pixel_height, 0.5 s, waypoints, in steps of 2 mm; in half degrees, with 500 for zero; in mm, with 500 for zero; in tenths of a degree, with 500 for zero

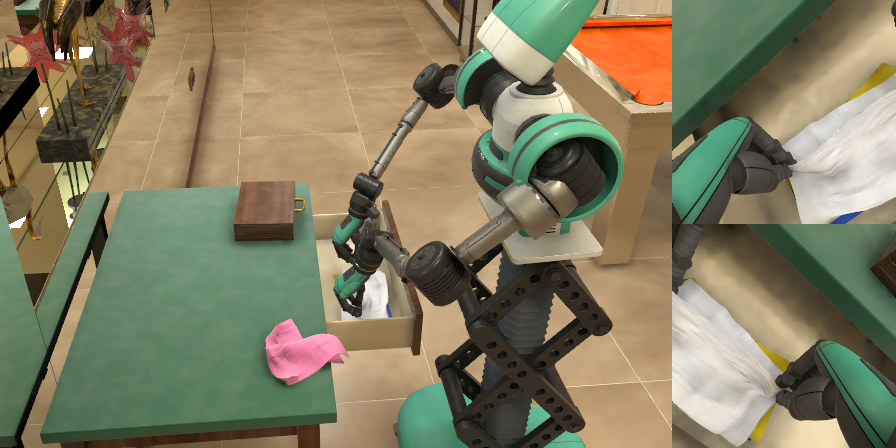R 53 1093 1559, 32 95 0, -93 32 -20, 0, tips 12 46 123, 22 51 126, 1 51 126, -12 47 122, -27 49 109. L 56 1093 1363, 32 95 6, 95 -32 -2, 0, tips 13 -48 123, 23 -51 126, 2 -48 126, -13 -47 122, -28 -49 109. Base. Camera 1806, 0 53 85, 100 0 0

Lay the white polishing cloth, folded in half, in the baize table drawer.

R349265348500500499500t507533481i496478489m504487493r500500500l500500500 L350310347501500499500t507468482i495523489m503511494r500500500l500500500 B500500500
